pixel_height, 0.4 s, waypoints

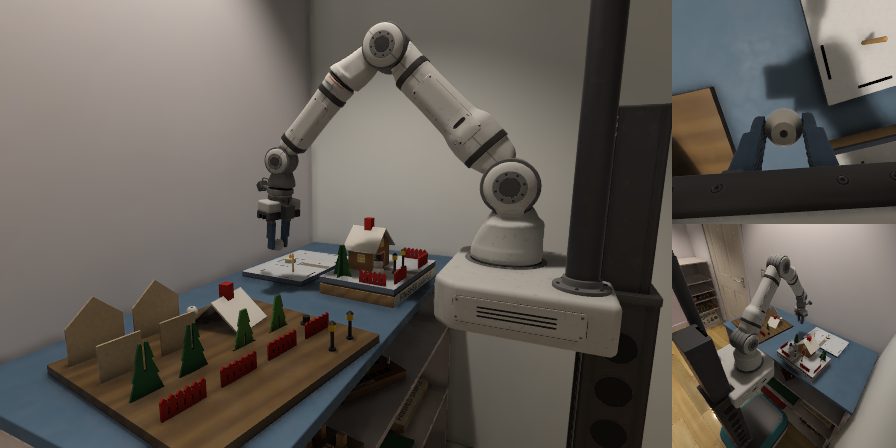R -159 249 1112, -8 99 7, 67 1 74, 33. Base. Camera 387, 0 17 98, 100 0 0

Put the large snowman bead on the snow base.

R291242111501503500495
